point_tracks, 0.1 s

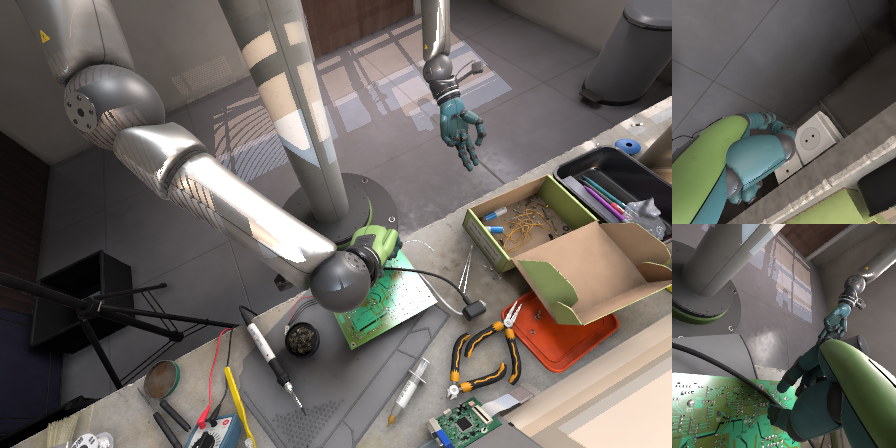R 83 77 575, 42 49 76, 9 -86 50, 7, tips 15 31 124, 15 62 126, 6 44 75, -10 40 66, -21 39 59. L 359 -202 758, 30 75 -59, -21 -56 -80, 33, tips 39 -83 86, 24 -129 112, 4 -133 118, -9 -31 78, -18 -33 72. Camera 1150, -18 -51 -84
0: (355.1, 234.4, 0.484)
1: (378.6, 270.0, 0.569)
2: (378.8, 256.9, 0.582)
3: (0.015, 0.031, 0.124)
4: (0.015, 0.062, 0.126)
5: (0.006, 0.044, 0.075)
6: (-0.010, 0.040, 0.066)
7: (-0.021, 0.039, 0.059)
10: (452.9, 116.3, 0.830)
11: (480.5, 133.6, 0.737)
12: (476.7, 150.0, 0.780)
13: (0.039, -0.083, 0.086)
14: (0.024, -0.129, 0.112)
15: (0.004, -0.133, 0.118)
16: (-0.009, -0.031, 0.078)
17: (-0.018, -0.033, 0.072)

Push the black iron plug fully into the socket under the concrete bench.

0: (356.0, 237.3, 0.491)
1: (379.1, 272.3, 0.576)
2: (379.3, 259.0, 0.590)
3: (0.015, 0.031, 0.125)
4: (0.015, 0.063, 0.126)
5: (0.006, 0.044, 0.074)
6: (-0.010, 0.040, 0.067)
10: (452.9, 116.3, 0.830)
11: (480.4, 133.8, 0.737)
12: (476.7, 149.9, 0.779)
13: (0.043, -0.084, 0.084)
14: (0.025, -0.129, 0.111)
15: (0.004, -0.134, 0.118)
17: (-0.018, -0.032, 0.073)
